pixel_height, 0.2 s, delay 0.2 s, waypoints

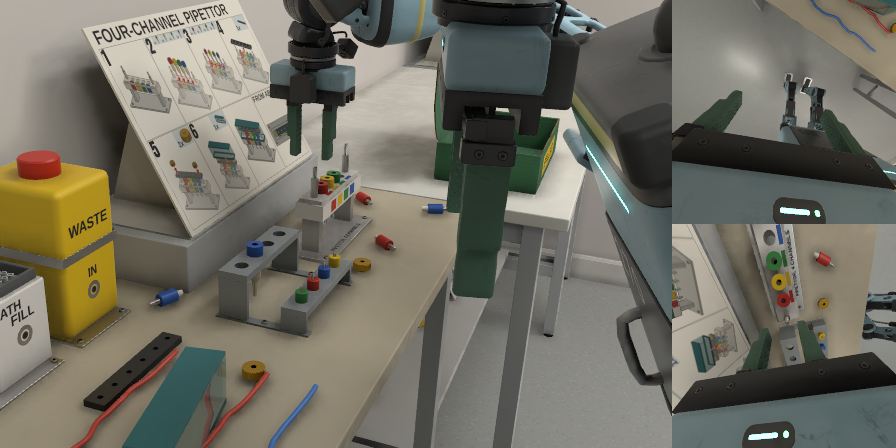R -23 337 1108, 1 100 1, 93 0 -35, 38. L 84 177 431, 0 100 0, 10 0 99, 110. Base. Camera 502, 1 38 93, 100 -4 0

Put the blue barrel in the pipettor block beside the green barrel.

R265181156500499501500 L468228325 B500500500
